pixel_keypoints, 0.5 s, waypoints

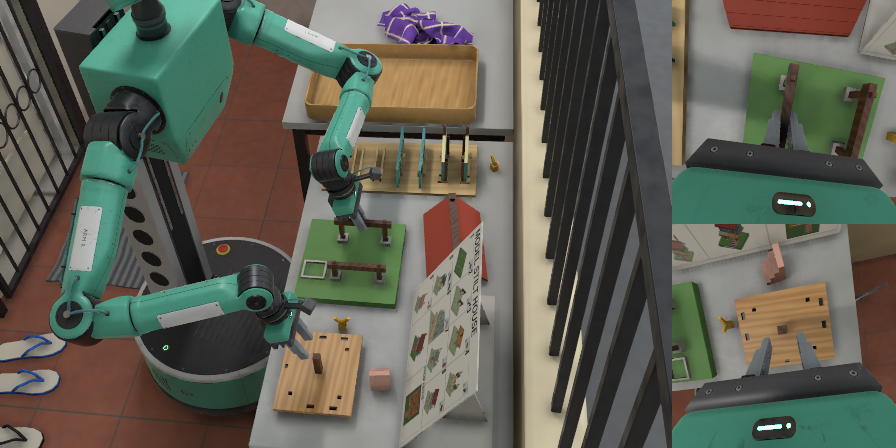R -67 260 1753, 44 64 63, -14 74 -65, 38. L 66 0 2043, 39 66 64, -16 74 -65, 11. Base. Camera 1595, -8 -67 -74

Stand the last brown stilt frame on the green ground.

R441631500 L507456506525508507526500504 B500500500
